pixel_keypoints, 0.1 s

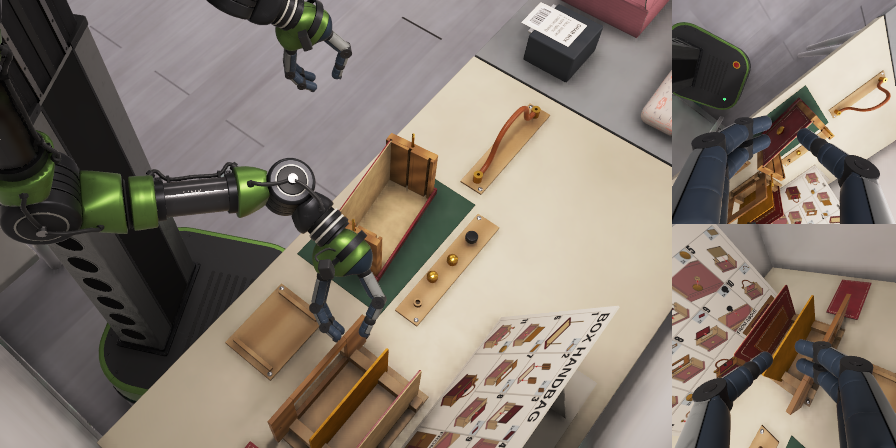R 22 159 1149, 11 98 19, -97 7 24, 24, tips 0 -21 146, 12 20 147, -12 20 147. L -22 -254 1289, 26 52 82, 96 -25 -14, 28, tips 0 23 145, 12 -22 146, -12 -22 146. Base. Camera 2039, -4 -50 -86

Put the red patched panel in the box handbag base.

R531608460539723473510714476t500499499i500500500m500499500 L466201500500271500472284500t500499500i500500500m500500500
